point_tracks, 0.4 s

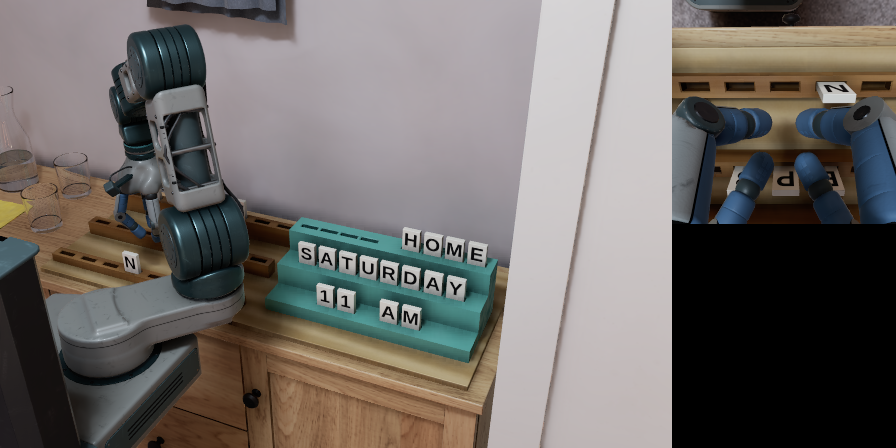R -354 7 1529, 2 86 52, -35 -48 81, 34, tips 0 -26 157, 26 0 157, 0 26 157, -26 0 157. Base. Camera 917, -1 -86 -51
0: (144.3, 171.7, 1.467)
1: (155.9, 233.1, 1.507)
2: (151.3, 219.9, 1.550)
3: (0.000, -0.026, 0.157)
4: (0.026, 0.000, 0.157)
5: (0.000, 0.026, 0.157)
6: (-0.026, 0.000, 0.157)
base: (0.000, 0.000, 0.000)

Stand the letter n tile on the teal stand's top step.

0: (117.4, 175.0, 1.481)
1: (129.2, 235.8, 1.521)
2: (125.2, 222.8, 1.564)
3: (0.000, -0.027, 0.157)
